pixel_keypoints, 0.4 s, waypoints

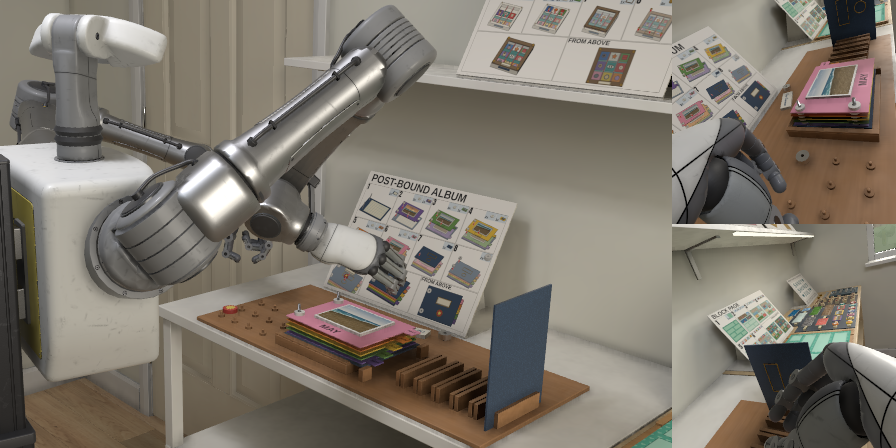R 89 81 1502, 49 49 72, 77 15 -63, 13, tips 16 36 134, 25 65 135, 6 65 135, -12 66 131. L -191 79 1917, -4 100 5, -100 -4 6, 11, tips 16 -31 122, 18 -70 124, 7 -47 80, -11 -43 71. Base. Camera 697, 3 -97 -26

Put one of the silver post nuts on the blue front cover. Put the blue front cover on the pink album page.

R576542430604594432623602427t500500500i500500500m500499500r500499500 L479489486469572490488573492t499506500i499494500m500500500r500500500
